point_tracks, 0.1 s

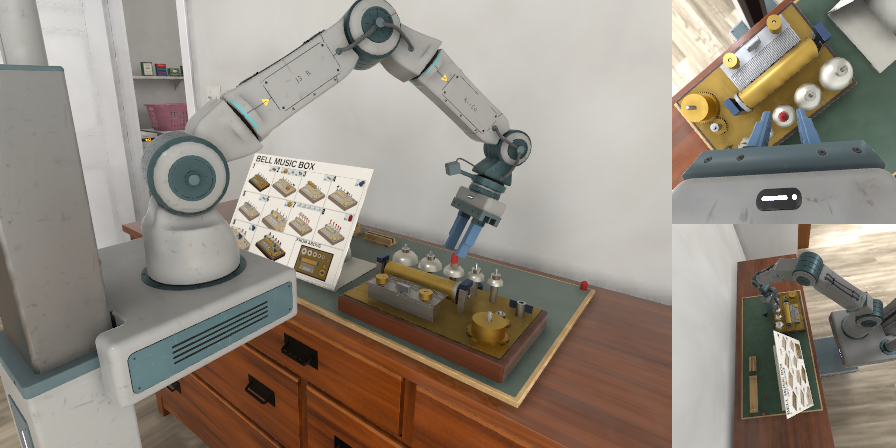R 250 49 871, -39 90 19, -24 -30 92, 36. Base. Camera 462, 0 -95 -31
0: (481.9, 194.0, 0.848)
1: (462.3, 251.5, 0.845)
2: (448.8, 242.0, 0.897)
base: (0.000, 0.000, 0.000)

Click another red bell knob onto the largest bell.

0: (479.8, 180.3, 0.848)
1: (460.1, 237.7, 0.845)
2: (446.8, 229.0, 0.896)
